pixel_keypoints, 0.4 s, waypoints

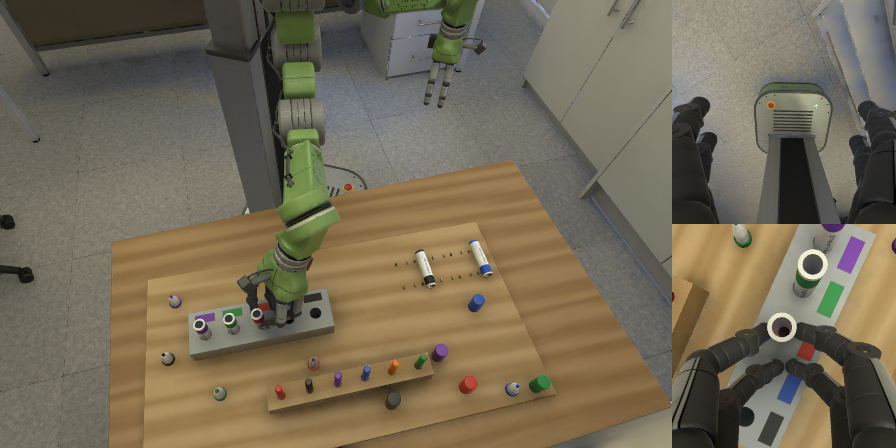R -126 164 793, -34 71 62, -61 -66 43, 17, tips 19 -17 147, 18 16 146, -18 8 144, -18 -8 144. L 276 -380 1154, -2 55 84, -26 81 -53, 126, tips 18 74 147, 18 -74 147, -18 -74 147, -18 74 147. Base. Camera 831, 2 -55 -84

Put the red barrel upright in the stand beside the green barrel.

R448560477438638478425611482t500498500i500504500m500504500r500496500 L611230500596316500604265500 B500500500
